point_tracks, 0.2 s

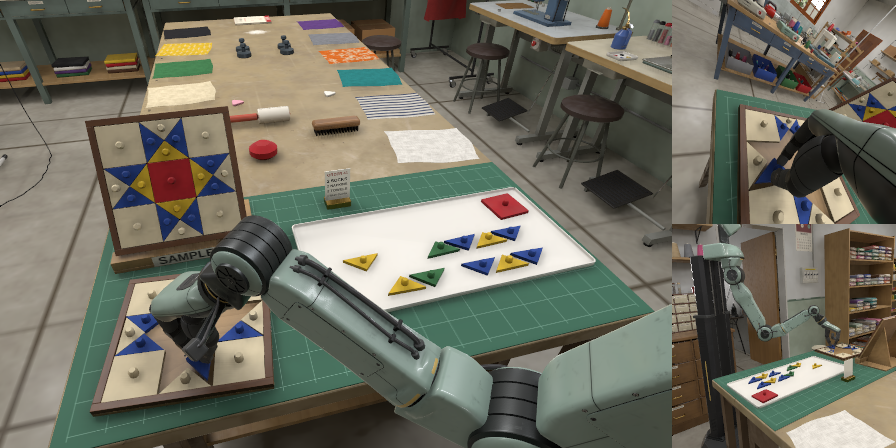R -211 190 623, 0 78 63, -89 -28 35, 1, tips 21 41 149, 22 69 150, 8 54 76, -14 52 68. Base. Camera 583, 0 -78 -63
0: (177.5, 294.9, 0.548)
1: (201.8, 350.3, 0.620)
2: (190.9, 344.9, 0.627)
3: (0.021, 0.041, 0.149)
4: (0.022, 0.069, 0.150)
5: (0.008, 0.054, 0.076)
6: (-0.014, 0.052, 0.068)
base: (0.000, 0.000, 0.000)

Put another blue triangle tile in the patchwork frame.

0: (179.5, 299.4, 0.551)
1: (203.0, 353.8, 0.623)
2: (192.9, 348.7, 0.630)
3: (0.023, 0.052, 0.146)
4: (0.024, 0.058, 0.147)
5: (0.008, 0.054, 0.075)
